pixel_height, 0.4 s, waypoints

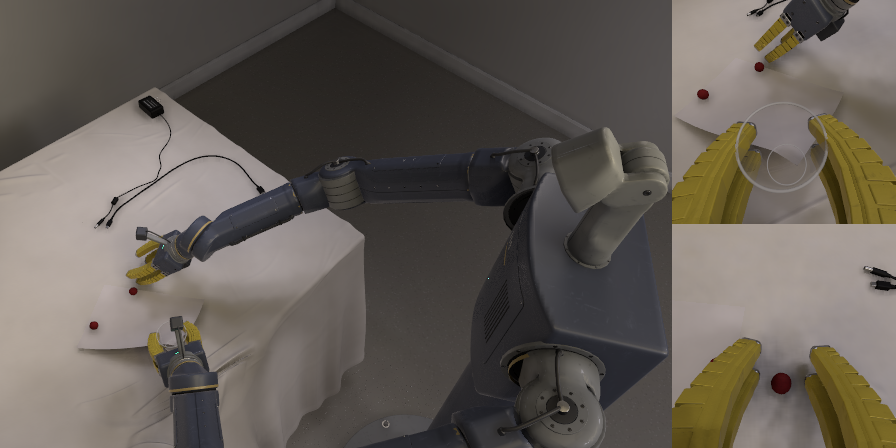R -360 1264 846, -72 69 10, 13 0 99, 43. L -237 1197 624, -36 56 75, 90 0 43, 46. Camera 1288, 8 77 63, 99 -10 0

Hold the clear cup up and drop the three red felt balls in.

R139266025500500500466 L171336091500500500497
